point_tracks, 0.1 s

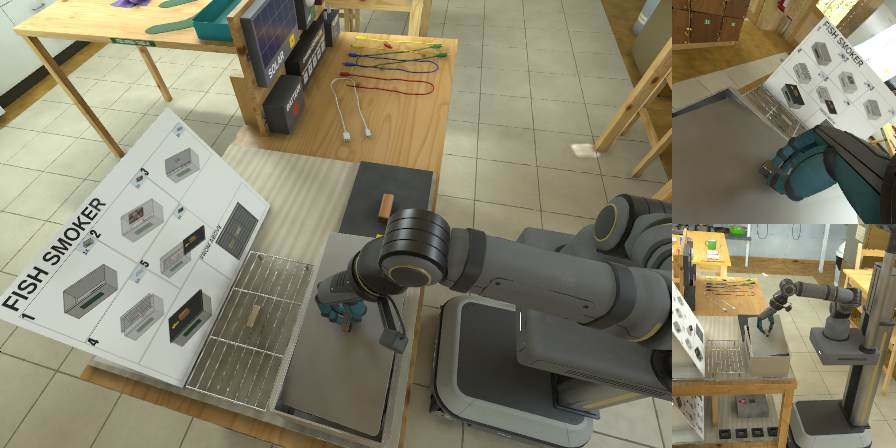R 16 139 515, 21 63 75, -92 -12 36, 7, tips 13 29 104, 20 49 105, 5 49 105. Base. Camera 655, -6 -58 -81
0: (328.0, 273.9, 0.426)
1: (354.4, 317.2, 0.510)
2: (337.5, 313.2, 0.520)
3: (0.013, 0.029, 0.104)
4: (0.020, 0.049, 0.105)
5: (0.005, 0.049, 0.105)
base: (0.000, 0.000, 0.000)

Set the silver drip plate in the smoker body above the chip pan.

0: (334.1, 279.6, 0.431)
1: (352.2, 319.9, 0.520)
2: (339.8, 316.6, 0.526)
3: (0.014, 0.043, 0.099)
4: (0.019, 0.042, 0.103)
5: (0.004, 0.041, 0.102)
